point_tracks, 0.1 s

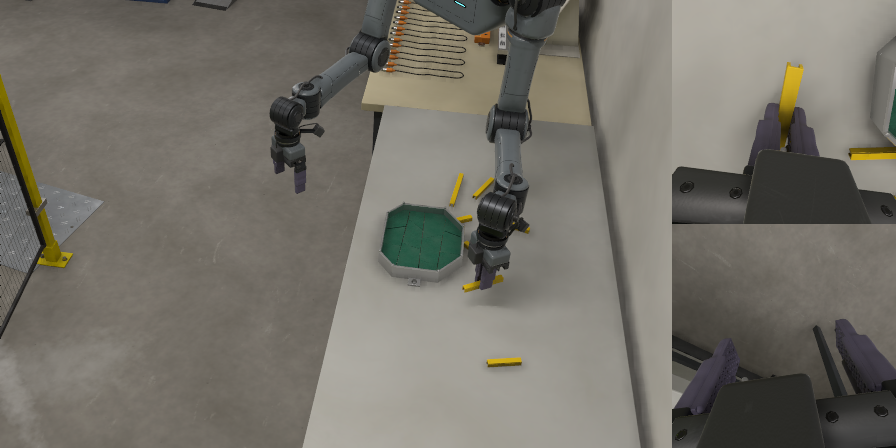R -126 -124 2024, -1 75 66, -57 -54 61, 94. L 340 131 1720, -1 75 66, -35 -61 70, 12. Base. Camera 1301, 1 -75 -66
0: (287.0, 140.7, 1.945)
1: (300.1, 188.0, 1.989)
2: (277.6, 166.7, 2.059)
10: (490.1, 241.2, 1.641)
11: (479.3, 275.1, 1.731)
12: (486.1, 284.4, 1.709)
base: (0.000, 0.000, 0.000)

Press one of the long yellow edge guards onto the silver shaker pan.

0: (287.0, 140.6, 1.945)
1: (300.0, 187.9, 1.989)
2: (277.6, 166.7, 2.059)
10: (462.4, 232.6, 1.663)
11: (455.1, 268.1, 1.749)
12: (457.4, 274.0, 1.734)
